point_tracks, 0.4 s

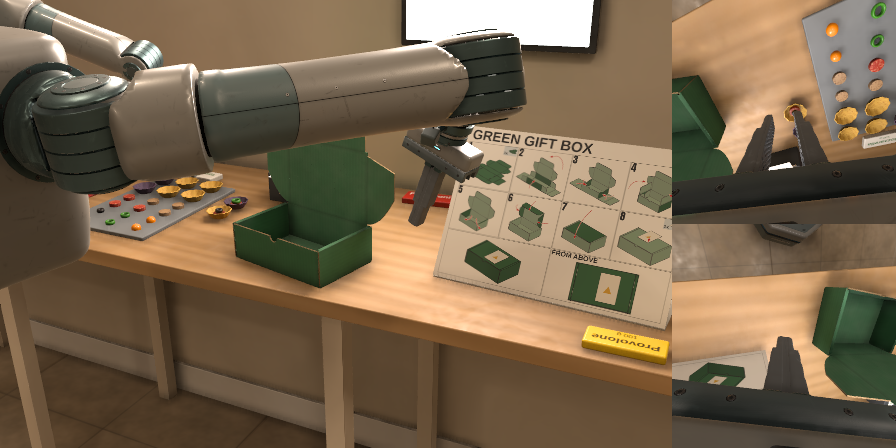R 145 -12 1324, -24 80 56, -72 -53 45, 0. L -322 -121 1626, 25 77 59, -76 -22 61, 30. Base. Camera 633, -3 -93 -37
0: (437.7, 159.3, 1.257)
1: (420.9, 219.1, 1.319)
2: (412.3, 213.2, 1.328)
10: (166.6, 121.0, 1.555)
11: (180.4, 165.5, 1.641)
12: (195.1, 169.6, 1.610)
base: (0.000, 0.000, 0.000)

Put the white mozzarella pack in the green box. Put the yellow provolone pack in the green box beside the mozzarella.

0: (437.8, 159.4, 1.257)
1: (421.0, 219.2, 1.319)
2: (412.4, 213.3, 1.328)
10: (166.6, 120.9, 1.554)
11: (180.4, 165.5, 1.640)
12: (195.1, 169.6, 1.610)
base: (0.040, 0.012, -0.048)
